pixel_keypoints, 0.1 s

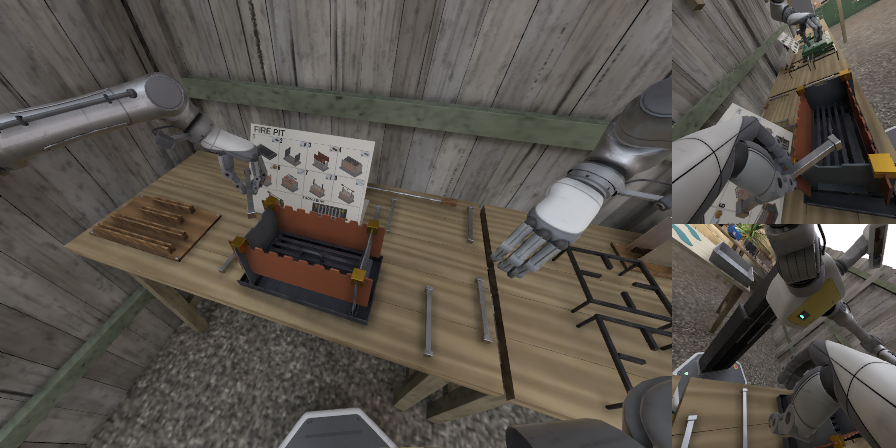R 323 65 430, -22 66 71, -75 35 -56, 42, tips 14 22 134, 25 80 135, 7 79 135, -11 81 132. L -214 -89 596, 1 74 68, -98 15 -15, 7, tips 16 -37 135, 24 -60 136, 6 -60 135, -11 -58 131. Base. Camera 602, 0 -69 -72

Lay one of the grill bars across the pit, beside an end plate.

R741483500683541503671565496t500500500i499500500m500500500r500499500 L404381476413452480421452475t501474490i498517493m500505497r500503499
